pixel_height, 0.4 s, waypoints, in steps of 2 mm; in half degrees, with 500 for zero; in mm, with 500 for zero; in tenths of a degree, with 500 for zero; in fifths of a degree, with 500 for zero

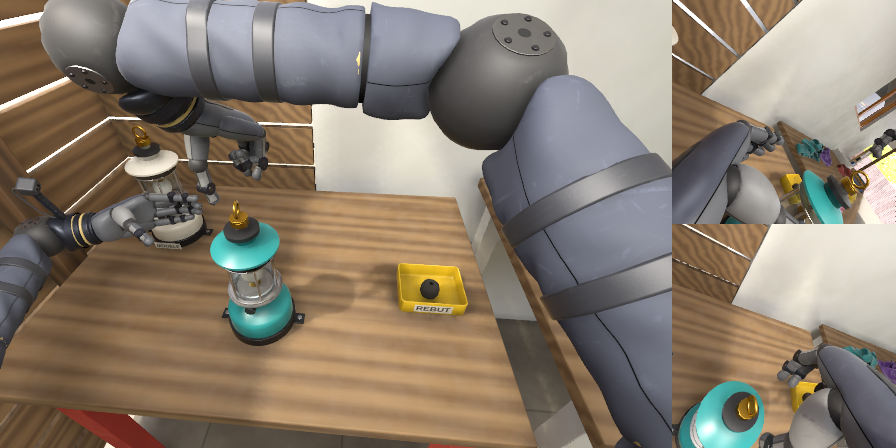R -146 255 386, 0 100 0, 53 0 85, 60, tips 15 9 124, 24 84 125, 6 84 125, -10 40 66, -21 39 60. L -295 373 443, 94 0 -33, -33 0 -94, 96, tips 15 13 123, 21 -106 124, 4 -106 126, -13 -107 121, -27 -102 103. Base. Head -9 41. Camera 1367, 0 66 76, 100 0 0

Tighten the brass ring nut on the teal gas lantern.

R269181571499470499501t500501500i500500500m500500500r500500500l500500500 L166213502500500500499t500500500i500500500m500500500r500500500l499498498 B500500500 E501500
